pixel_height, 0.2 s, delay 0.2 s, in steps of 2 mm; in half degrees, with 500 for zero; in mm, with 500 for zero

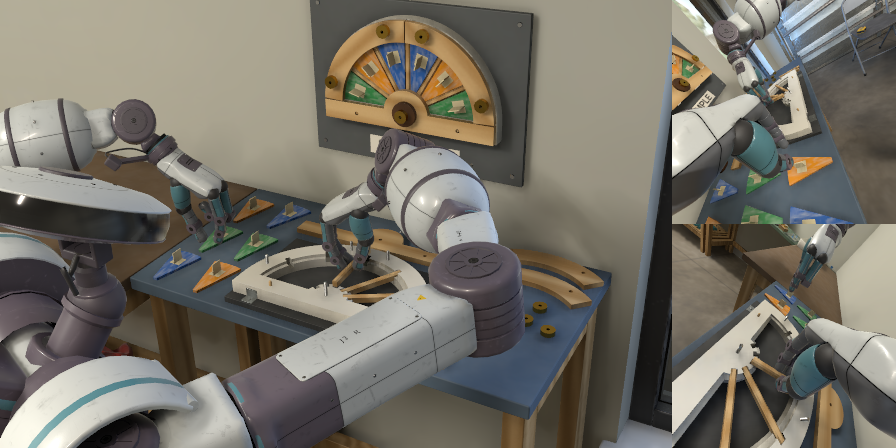R -14 854 1427, 5 100 3, -88 3 48, 5, tips 21 44 153, 33 70 154, 9 69 155. L -282 818 1486, 10 100 -2, -94 10 31, 4, tips 21 -41 153, 24 -76 155, 9 -54 93. Camera 1755, -2 48 88, 100 5 0

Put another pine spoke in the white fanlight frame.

R350261448500500500495t501510496i499496498m499496498 L209233468t500500500i500500500m500500500
